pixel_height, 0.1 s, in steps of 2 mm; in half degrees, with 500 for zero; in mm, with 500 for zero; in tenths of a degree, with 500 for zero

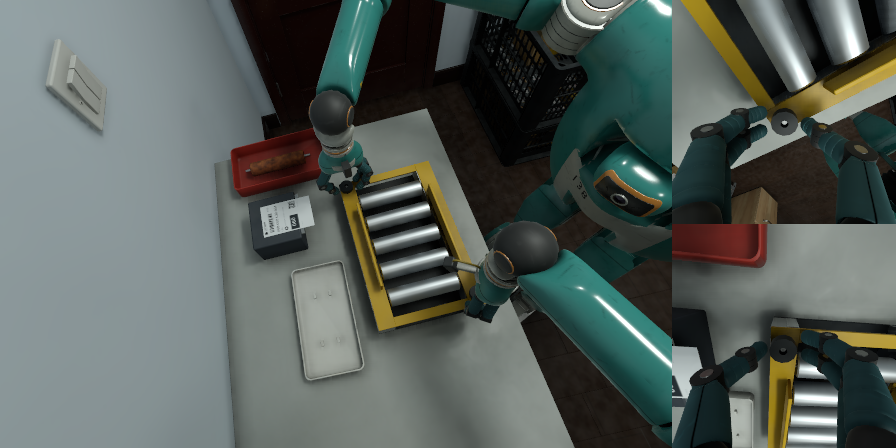R -62 675 400, 1 100 0, 94 -1 35, 37, tips 0 -27 145, 12 26 146, -12 27 146. L 185 672 147, 0 100 -1, 35 1 94, 37, tips 0 27 146, 12 -26 147, -12 -26 147. Base. Camera 1547, -12 90 41, 99 13 0

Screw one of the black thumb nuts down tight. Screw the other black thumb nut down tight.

R346184436500447500501t500500500i500500500m500500500 L479292438501446500501t500500500i500500500m500500500
